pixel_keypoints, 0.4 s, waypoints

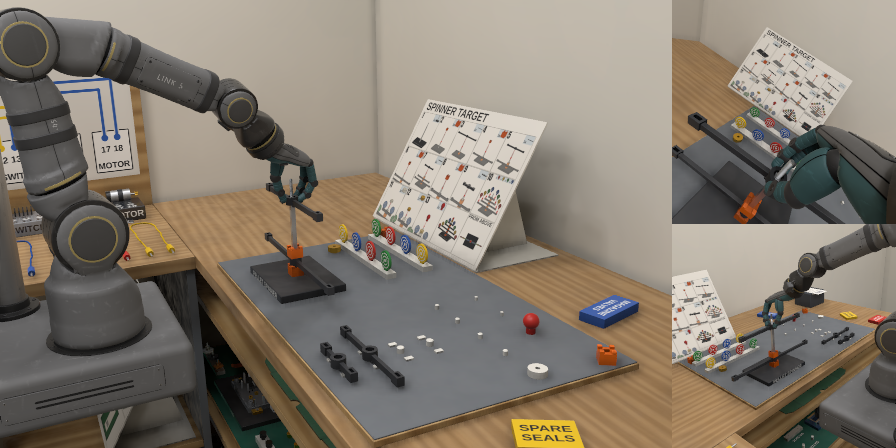R -77 -49 1262, -6 85 52, 92 -16 37, 15, tips 13 25 104, 20 51 105, 6 53 105. Base. Camera 487, -4 -96 -29

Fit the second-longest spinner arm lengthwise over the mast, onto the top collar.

R460415513452507516462503511t501512497i499494498m500493497 B500500500
